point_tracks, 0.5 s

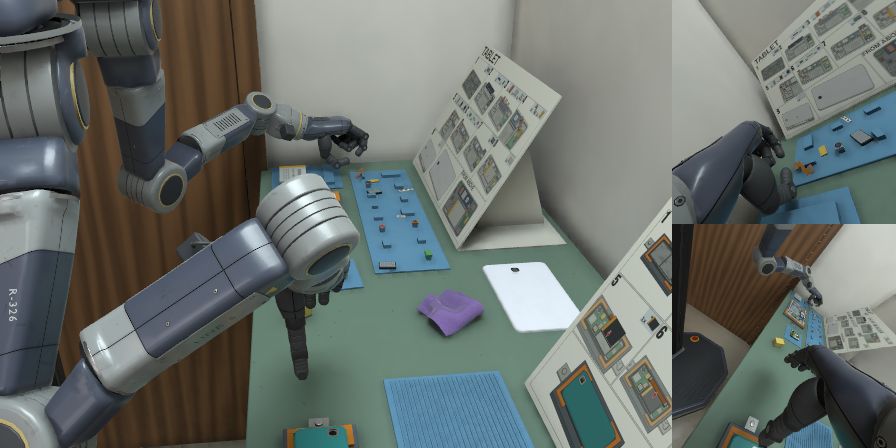R -39 121 761, 2 86 52, -5 -52 86, 96, tips 15 -12 123, 21 106 124, 4 106 125, -13 107 122, -28 104 102. L 41 -138 1464, 52 72 45, -81 58 0, 7, tips 18 -31 106, 18 -62 107, 7 -44 74, -10 -40 66, -22 -39 59. Base. Camera 559, -3 -90 -44
0: (294.5, 240.9, 0.699)
1: (300.4, 366.3, 0.712)
2: (299.9, 298.9, 0.811)
3: (0.015, -0.012, 0.123)
4: (0.021, 0.106, 0.124)
5: (0.004, 0.106, 0.125)
6: (-0.013, 0.107, 0.122)
7: (-0.028, 0.104, 0.102)
10: (324.6, 115.6, 1.410)
11: (348.7, 163.2, 1.464)
12: (358.8, 155.9, 1.464)
13: (0.018, -0.031, 0.106)
14: (0.018, -0.062, 0.107)
15: (0.007, -0.044, 0.074)
16: (-0.010, -0.040, 0.066)
17: (-0.022, -0.039, 0.059)
base: (0.000, 0.000, 0.000)

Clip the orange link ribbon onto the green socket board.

0: (294.4, 241.0, 0.699)
1: (300.4, 366.3, 0.712)
2: (299.9, 298.8, 0.811)
10: (337.3, 125.8, 1.416)
11: (357.1, 173.8, 1.474)
12: (367.1, 167.1, 1.476)
15: (0.007, -0.043, 0.073)
16: (-0.010, -0.040, 0.065)
17: (-0.021, -0.039, 0.059)
